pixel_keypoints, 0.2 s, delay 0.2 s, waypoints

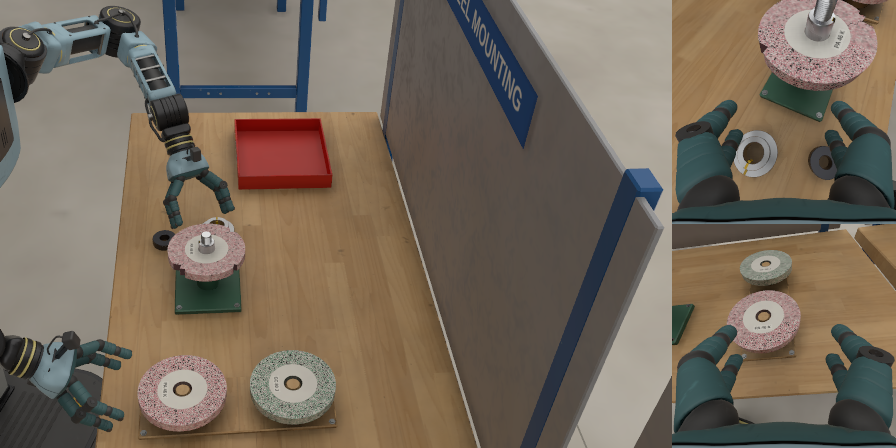R -355 264 1320, 78 40 48, 7 70 -71, 98, tips 19 -57 131, 19 57 131, -19 57 131, -19 -57 131. L -279 -21 1708, 30 95 1, -85 27 -44, 98, tips 19 57 131, 19 -57 131, -19 -57 131, -19 57 131. Base. Camera 1199, 8 -76 -65

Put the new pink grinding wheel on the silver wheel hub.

R202780515271726513286807521 L338419512329501484386478484t500501500i500499500m500499500r500501500 B500500500
